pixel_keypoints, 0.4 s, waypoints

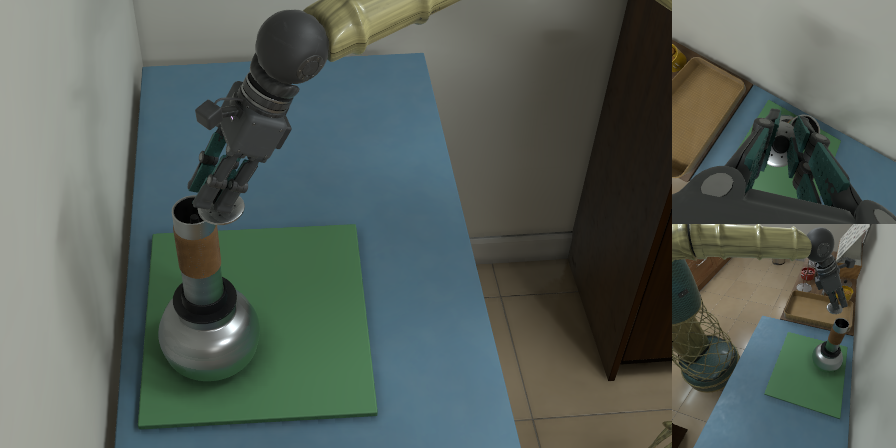R -159 -44 1337, -47 72 52, -31 -68 67, 21. Camera 1317, 0 -70 -71

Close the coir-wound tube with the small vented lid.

R386325518351441520346417516
